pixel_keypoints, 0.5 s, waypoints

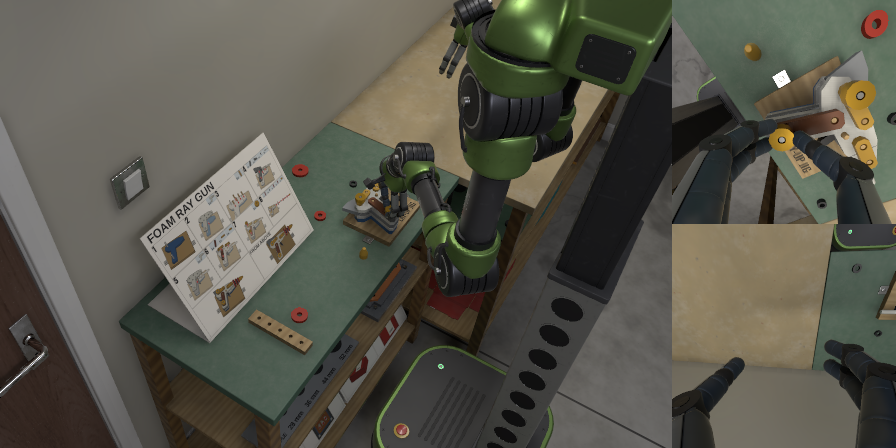R 321 -447 1776, -17 50 85, -48 71 -51, 86, tips 0 -52 145, 12 52 147, -12 51 146. L 138 -41 1672, -4 69 72, -39 -68 62, 17, tips 0 17 145, 12 -16 146, -12 -19 146. Base. Camera 1281, 3 -68 -73

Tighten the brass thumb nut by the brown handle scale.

R631205500624237501607273499t500500500i500500500m500500500 L557423500549465502557483499t500503500i500497500m500497500 B500500500
